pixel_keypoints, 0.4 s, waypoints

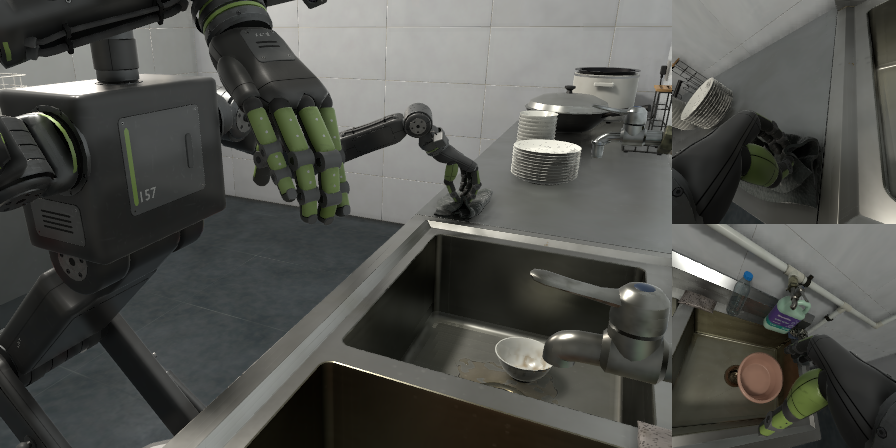R -36 -33 480, 1 93 36, 61 27 -74, 96, tips 15 -12 123, 21 106 124, 4 106 125, -13 107 122, -28 104 102. L 302 -62 1302, 4 93 36, -99 9 -14, 10, tips 16 -41 122, 21 -65 124, 4 -67 124, -13 -65 122, -28 -67 109. Camera 1248, -1 -93 -35

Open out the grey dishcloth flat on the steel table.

R453235500 L632380533621453526636447540t499519503i500493501m500495501r500492500l500493500
